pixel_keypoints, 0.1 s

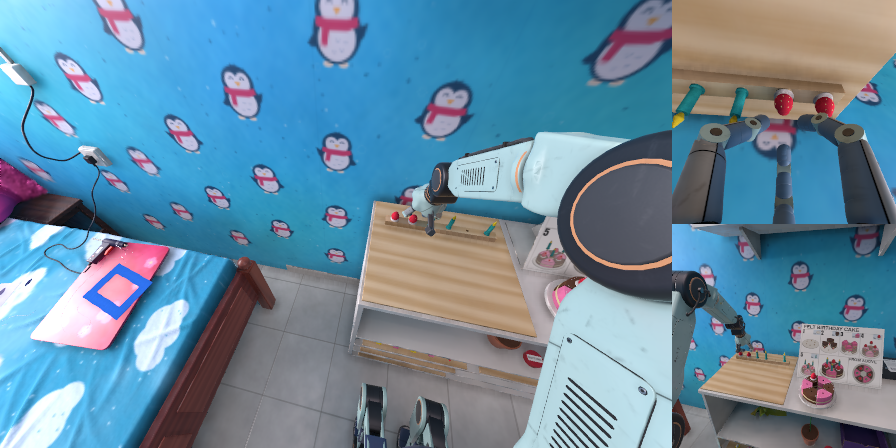R 262 -47 720, 5 18 98, -82 -56 14, 38, tips 0 -27 147, 23 13 147, -23 13 147. Base. Camera 615, 0 -64 -77

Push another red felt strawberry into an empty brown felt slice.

R594462506586484506573472504t500500500i500500500m500500500 B500500500
